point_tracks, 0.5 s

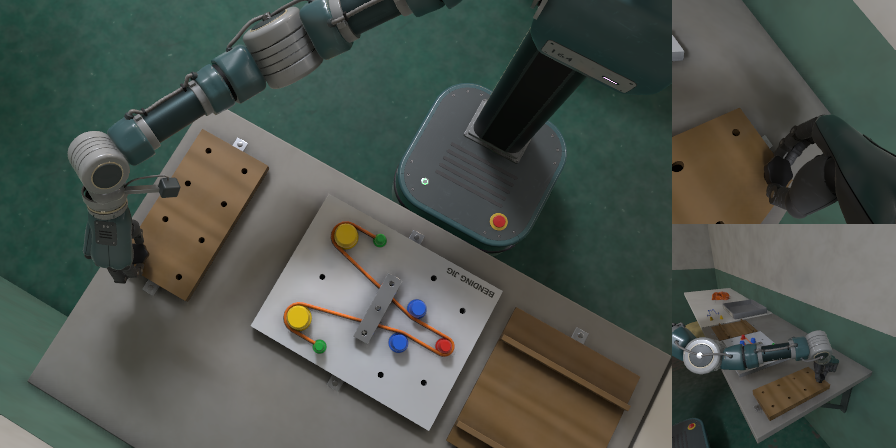R -341 50 1138, 0 18 98, -12 98 -18, 28, tips 15 25 124, 24 68 125, 6 68 125, -10 41 57, -22 42 51. Base. Camera 1184, 0 -18 -98
0: (111.8, 241.4, 1.020)
1: (137.7, 238.3, 1.142)
2: (132.6, 266.2, 1.133)
3: (0.015, 0.025, 0.124)
4: (0.024, 0.068, 0.125)
5: (0.006, 0.068, 0.125)
6: (-0.010, 0.041, 0.057)
7: (-0.022, 0.042, 0.051)
base: (0.000, 0.000, 0.000)

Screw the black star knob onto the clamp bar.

0: (118.8, 240.6, 0.975)
1: (142.5, 241.8, 1.096)
2: (142.2, 261.9, 1.090)
3: (0.017, 0.040, 0.120)
4: (0.023, 0.060, 0.123)
5: (0.006, 0.061, 0.123)
6: (-0.010, 0.043, 0.056)
7: (-0.021, 0.042, 0.051)
